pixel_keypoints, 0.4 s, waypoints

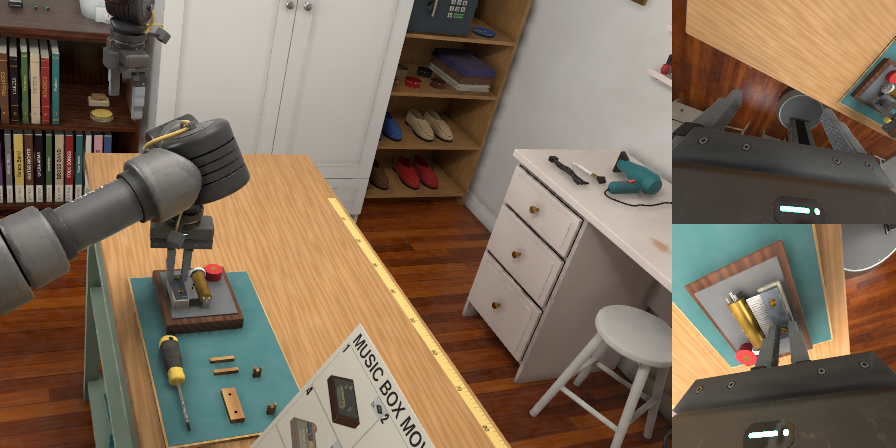R -301 94 1365, -20 84 51, -95 -4 -31, 15. L -439 -256 1496, -20 84 51, 58 52 -63, 110. Base. Camera 910, 20 -84 -51

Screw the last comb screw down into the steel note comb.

R347493500346567507337579493 L293234500 B500500500
